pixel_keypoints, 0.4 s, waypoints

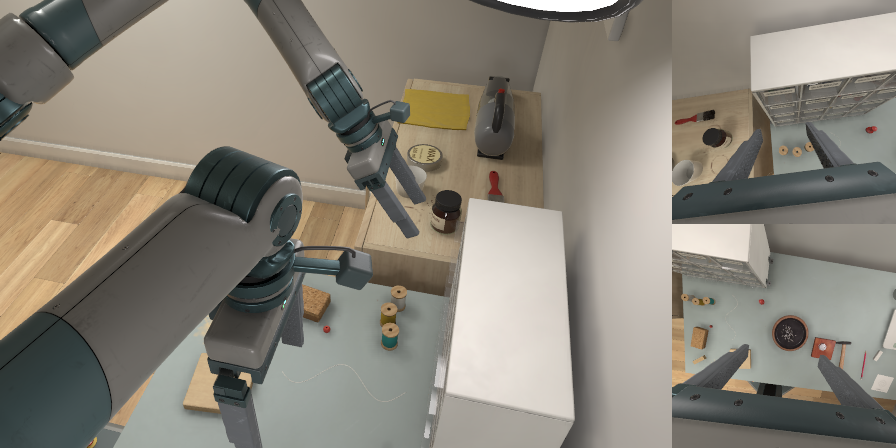R -67 174 600, 1 73 68, -24 66 -71, 128. L 137 -19 999, 53 70 47, -24 66 -71, 80. Camera 726, -1 -73 -68

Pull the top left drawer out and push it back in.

R426638500457661500412842500 L546412505578516503586461502
